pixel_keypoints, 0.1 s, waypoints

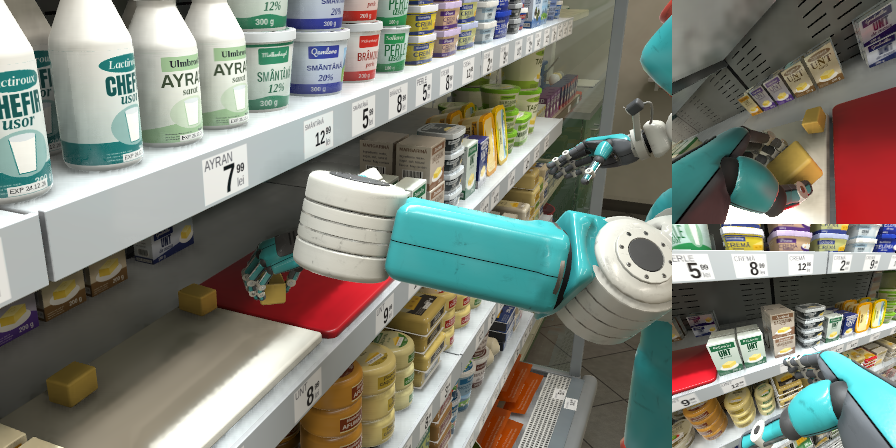R 325 -72 995, -78 63 -5, -31 -31 90, 63, tips 10 -8 81, 14 69 82, 3 70 83, -8 70 80, -19 69 68. L -78 72 846, -26 77 59, 95 10 28, 25, tips 10 -12 82, 14 -48 83, 2 -47 83, -9 -47 81, -18 -44 72. Camera 421, 0 -94 -34

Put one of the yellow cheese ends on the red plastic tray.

R794344500749434500713412500 L480450558470565551445561557t500481495i500509498m500505499r500504500l500500500
